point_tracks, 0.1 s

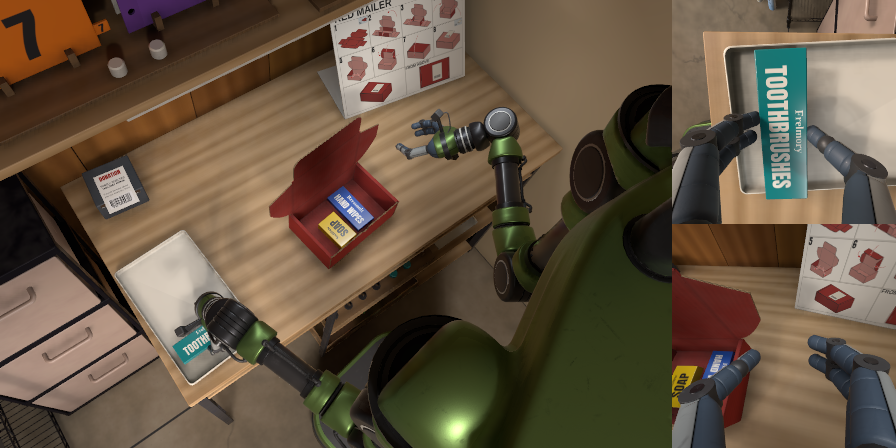R 186 -215 1329, -63 -20 75, 65 -66 37, 52, tips 0 -35 146, 12 34 147, -12 35 147. L -291 249 1216, -26 51 82, -52 -79 33, 50, tips 0 32 145, 12 -32 147, -12 -37 146. Base. Camera 2094, 8 -42 -90
0: (446.6, 141.7, 1.239)
1: (400.3, 146.2, 1.316)
2: (417.6, 128.9, 1.343)
3: (0.000, -0.035, 0.146)
4: (0.012, 0.034, 0.147)
5: (-0.012, 0.035, 0.147)
10: (212.0, 311.9, 1.117)
11: (201.9, 318.5, 1.227)
12: (215.2, 344.5, 1.204)
13: (0.000, 0.032, 0.145)
14: (0.012, -0.032, 0.147)
15: (-0.012, -0.037, 0.146)
base: (0.000, 0.000, 0.000)

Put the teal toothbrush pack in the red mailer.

0: (446.9, 141.9, 1.239)
1: (400.6, 146.4, 1.316)
2: (417.9, 129.0, 1.342)
10: (211.4, 309.8, 1.099)
11: (202.6, 319.5, 1.206)
12: (213.0, 339.8, 1.188)
13: (0.000, 0.025, 0.144)
14: (0.012, -0.021, 0.145)
15: (-0.012, -0.035, 0.146)
